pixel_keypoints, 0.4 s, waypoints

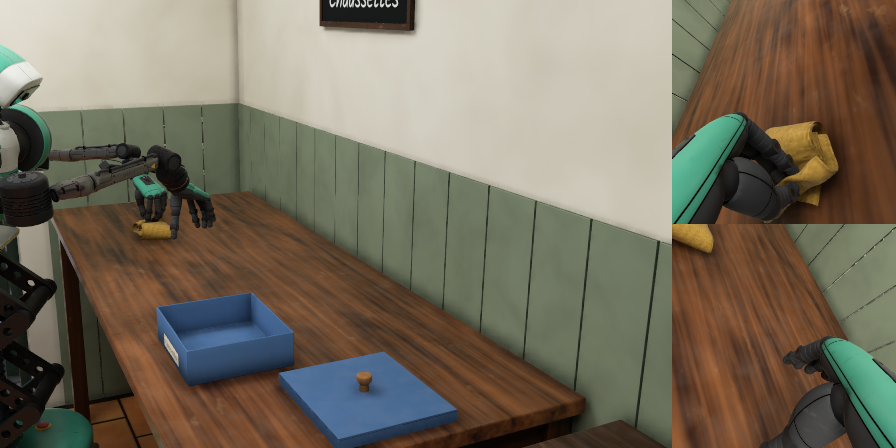R -369 12 1920, 0 96 26, 38 -24 89, 96, tips 16 -12 123, 21 103 125, 4 106 126, -13 107 121, -28 101 104. L -568 -11 2337, -1 96 27, -77 -18 62, 2, tips 13 -32 124, 22 -49 125, 3 -49 126, -13 -48 122, -28 -49 110. Base. Camera 661, 1 -96 -27

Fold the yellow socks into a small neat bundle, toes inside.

R350435500t500500500i500503499m500500500r500500500l499503498 L311436500312494499314495502t502488496i499508497m501505498r500500500l500499500 B500500500
